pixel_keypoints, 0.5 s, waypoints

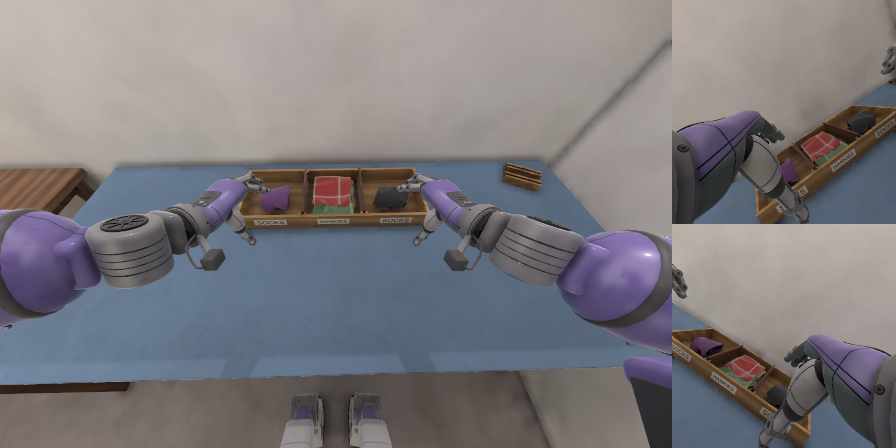R 157 -22 472, -25 24 94, -17 -96 20, 96, tips 15 -12 123, 21 106 124, 4 106 125, -13 107 122. L -163 -23 468, 24 24 94, -16 97 -20, 96, tips 15 12 123, 21 -101 126, 4 -106 125, -12 -107 122. Base. Head 0 54. Camera 599, 0 -59 -81

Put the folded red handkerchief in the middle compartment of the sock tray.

done
